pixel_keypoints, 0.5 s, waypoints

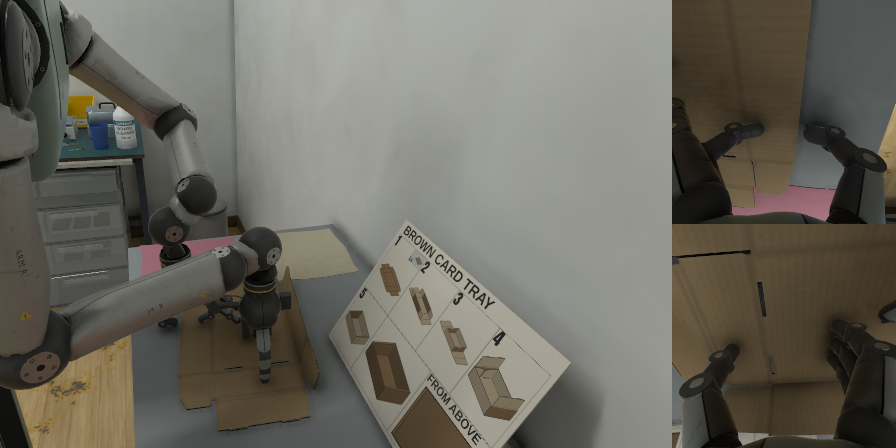R -149 251 920, -7 89 45, -26 -45 86, 105, tips 0 -62 145, 23 60 146, 0 60 147, -23 60 147. L -314 212 996, 1 89 46, -98 10 -17, 40, tips 0 30 129, 23 -103 129, 0 -28 131, -23 -103 129. Base. Camera 670, 8 -89 -45

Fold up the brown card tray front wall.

R424623506428732503420665508t500500501i500500500m500501499r500500500 L344576500339648500365644499t500500500i500501500m500500501r500500500
